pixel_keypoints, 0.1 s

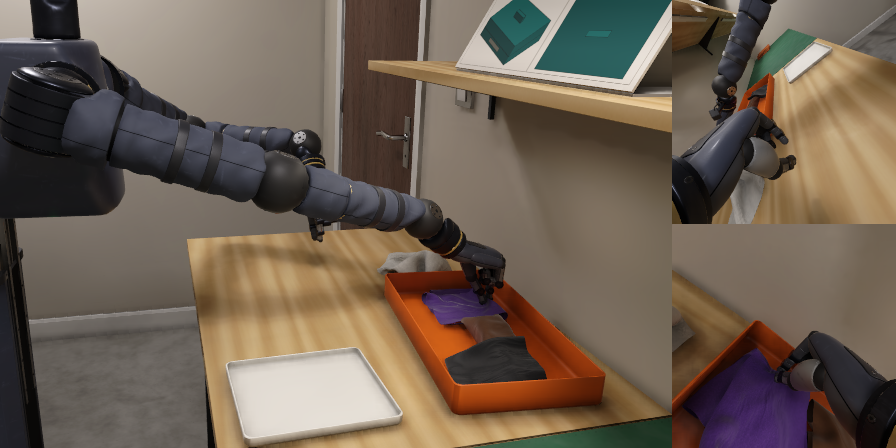R 290 140 1275, 20 92 33, 95 -26 16, 0, tips 15 41 126, 16 54 126, 6 45 63, -10 43 56, -22 42 51. L -40 23 1410, 6 99 9, -32 -7 95, 10, tips 15 -29 125, 15 -65 125, 7 -44 74, -10 -40 66, -21 -39 60. Base. Camera 520, 2 -96 -28

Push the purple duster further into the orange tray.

R640521500t500490499i499510500m500497509r500496507l501498507 L477431500479514498483515502t500500500i500500500m500500500r500500499l500500500 B500500500
